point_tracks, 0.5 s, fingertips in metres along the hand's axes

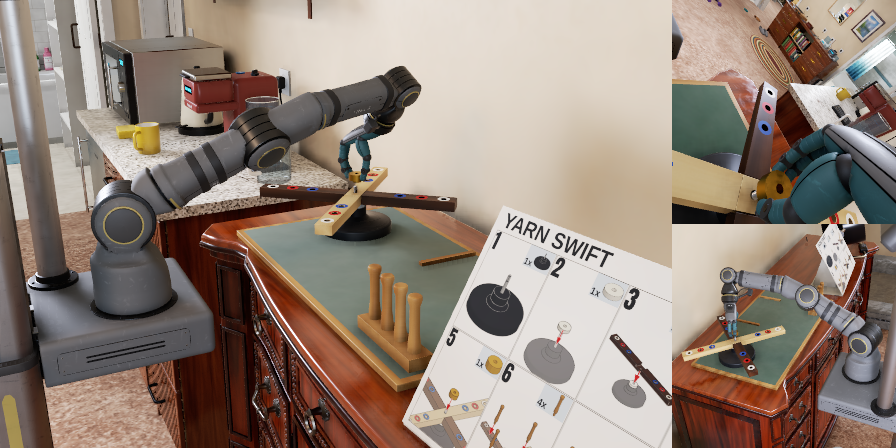R 40 -104 1599, 1 94 33, -73 -21 65, 25, tips 13 18 104, 17 56 105, 3 56 105. Base. Camera 565, -2 -94 -33
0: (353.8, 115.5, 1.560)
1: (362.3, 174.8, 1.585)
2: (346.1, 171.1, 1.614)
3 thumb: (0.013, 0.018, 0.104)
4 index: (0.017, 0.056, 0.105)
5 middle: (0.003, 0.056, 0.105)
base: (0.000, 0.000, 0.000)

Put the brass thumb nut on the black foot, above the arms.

0: (352.4, 119.3, 1.561)
1: (358.3, 177.9, 1.591)
2: (347.4, 175.3, 1.611)
3 thumb: (0.014, 0.034, 0.101)
4 index: (0.017, 0.046, 0.103)
5 middle: (0.004, 0.050, 0.102)
